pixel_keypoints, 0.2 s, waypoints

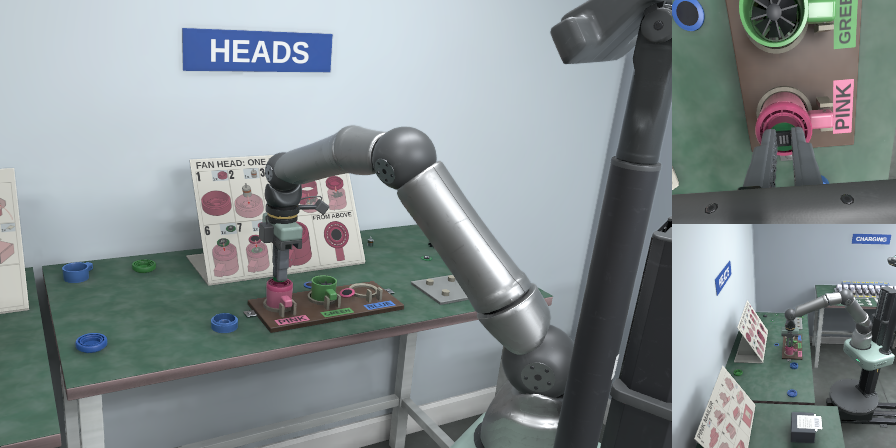R -119 106 1399, -7 95 32, 45 31 -84, 13. Base. Camera 644, 6 -94 -32

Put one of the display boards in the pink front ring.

R446496501442572499445579503 B500500500
